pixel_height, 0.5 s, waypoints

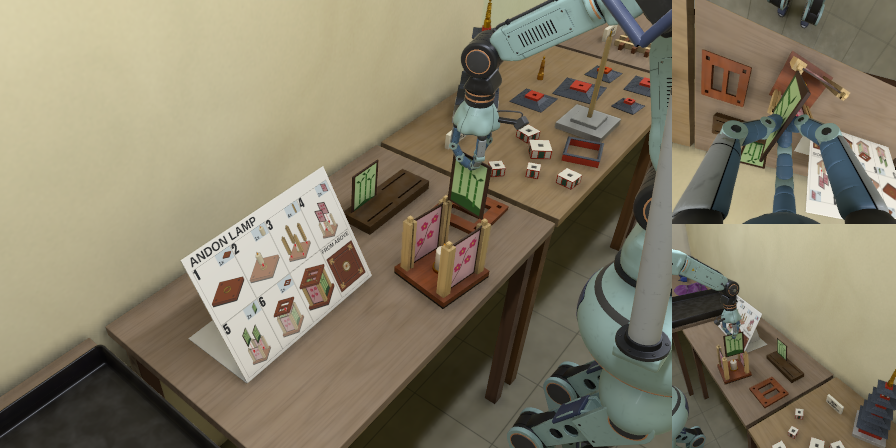R 279 804 1183, 1 100 1, -77 2 -64, 0, tips 0 -10 146, 5 4 145, -6 5 145. Base. Camera 1104, -1 63 77, 100 2 0

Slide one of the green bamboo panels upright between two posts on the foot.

R465195212503500498502t500514492i484489488m515490490 B500500500
